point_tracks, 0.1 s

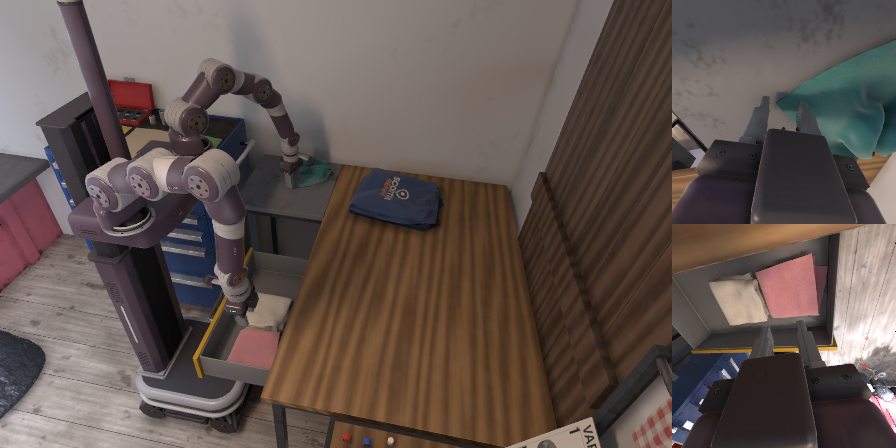R -256 259 1212, 0 65 76, -19 74 -64, 35. L -184 -181 1838, 0 73 68, 51 -58 63, 40. Base. Camera 1865, 3 -77 -64
0: (237.6, 291.8, 1.121)
1: (248.0, 305.8, 1.230)
2: (241.6, 322.9, 1.195)
10: (290.4, 157.7, 1.757)
11: (296.3, 177.4, 1.857)
12: (288.4, 184.7, 1.819)
base: (0.000, 0.000, 0.000)

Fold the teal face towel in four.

0: (237.5, 291.9, 1.122)
1: (248.0, 305.9, 1.230)
2: (241.6, 323.0, 1.195)
10: (290.4, 159.4, 1.762)
11: (296.3, 179.0, 1.863)
12: (288.3, 186.2, 1.825)
